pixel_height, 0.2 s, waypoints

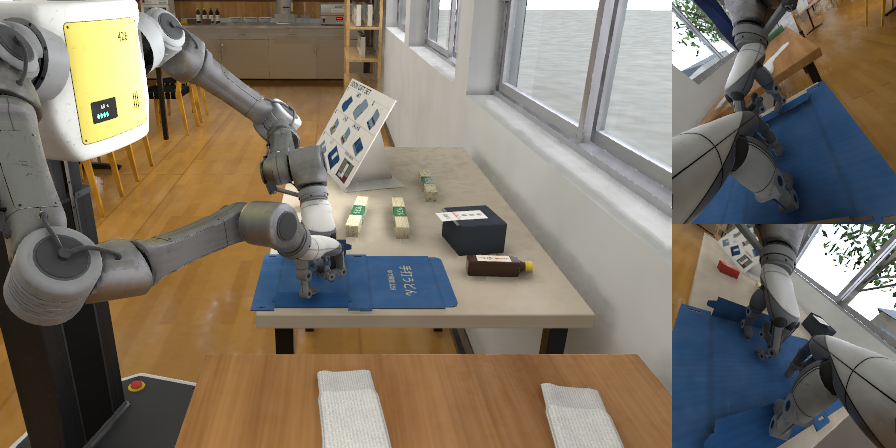R -26 555 1008, 12 98 13, 65 -17 74, 21, tips 16 25 122, 17 79 123, 7 47 80, -11 44 72. L -45 570 1109, 1 100 -4, -26 4 96, 15, tips 16 -28 120, 18 -72 121, 7 -47 78, -11 -44 70. Base. Camera 573, 0 39 92, 100 0 0

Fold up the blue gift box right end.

R321288012500500500501t500498500i500500500m500500500r500500500 L313271000500500500506t499503502i499495502m500500500r500500500 B500500500
